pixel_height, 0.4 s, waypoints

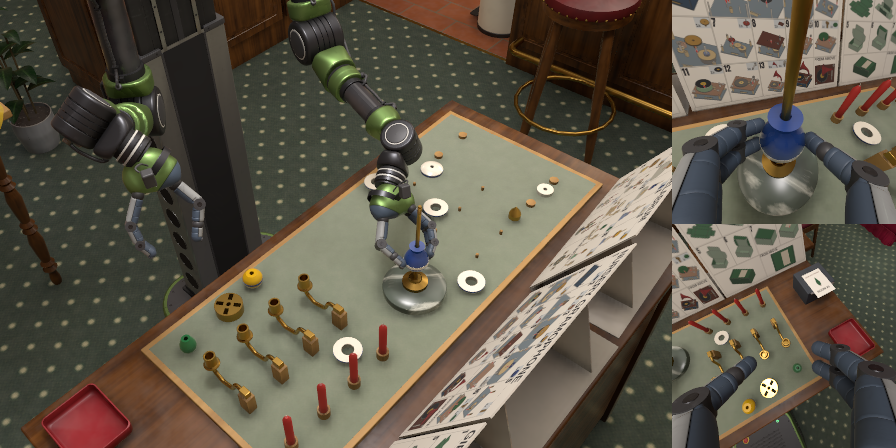R -299 805 749, 22 82 -53, -92 0 -38, 60, tips 0 -39 145, 12 38 147, -12 38 147. L 112 997 869, 35 52 -78, -91 0 -41, 41, tips 0 29 144, 12 -28 146, -12 -30 146. Base. Camera 1112, -3 72 69, 100 4 0

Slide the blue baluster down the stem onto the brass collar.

R172239306500500500500t500500500i500500500m500500500 L413266080500500500485t500490498i500509498m500511498 B500500500
